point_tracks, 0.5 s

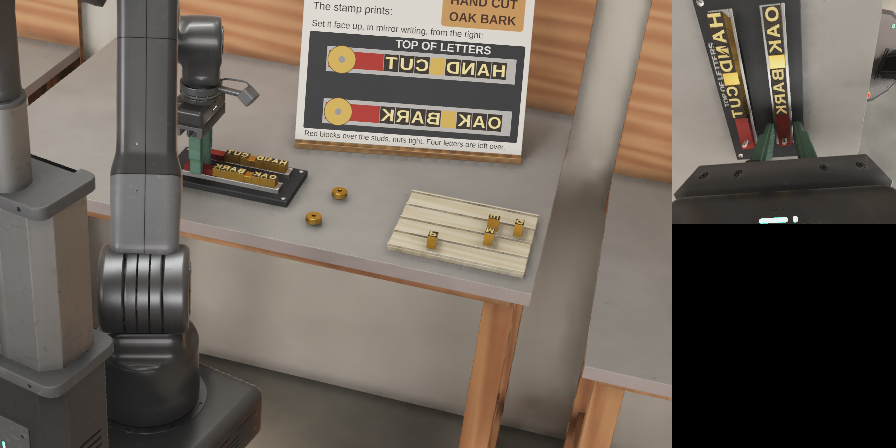R -231 -106 1914, -7 85 52, -27 48 -83, 27. Camera 1800, 7 -85 -52
0: (200.0, 97.1, 1.852)
1: (204.6, 155.1, 1.933)
2: (194.5, 167.2, 1.894)

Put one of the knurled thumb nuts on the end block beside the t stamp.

0: (200.0, 94.1, 1.850)
1: (204.2, 152.7, 1.931)
2: (194.7, 164.0, 1.894)
